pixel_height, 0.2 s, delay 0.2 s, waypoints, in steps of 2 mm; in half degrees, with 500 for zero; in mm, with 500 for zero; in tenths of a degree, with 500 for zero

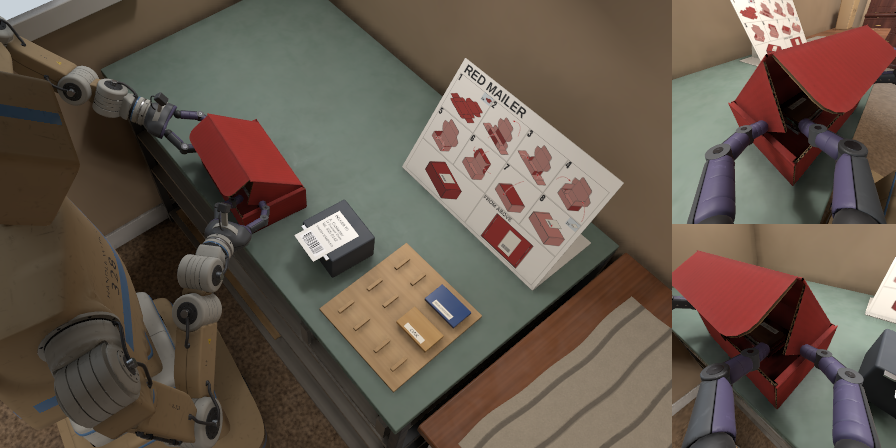R -190 1131 769, 28 34 90, 95 0 -30, 35, tips 0 -25 146, 0 27 147. L -294 1131 948, 91 34 -21, -23 0 -97, 35, tips 0 26 146, 0 -27 147. Base. Camera 1985, 0 84 53, 100 0 0

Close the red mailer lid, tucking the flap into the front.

R242218438500500500510t500495500i500504500 L187125437500500499510t500506500i500495499 B500500500
